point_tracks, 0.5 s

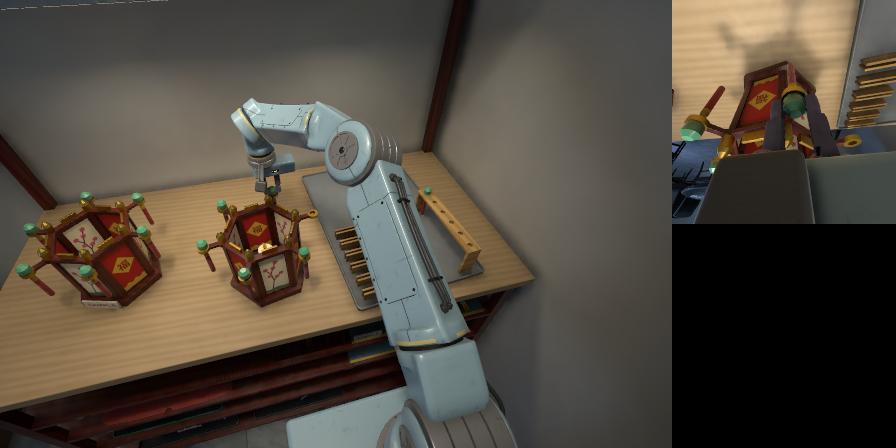R -180 -92 856, 0 69 72, 94 -24 23, 21. Base. Camera 747, 0 -69 -72
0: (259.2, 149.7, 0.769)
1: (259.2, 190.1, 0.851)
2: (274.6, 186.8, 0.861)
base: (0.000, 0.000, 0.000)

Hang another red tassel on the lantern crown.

0: (259.3, 150.1, 0.770)
1: (256.4, 191.0, 0.850)
2: (277.4, 186.5, 0.863)
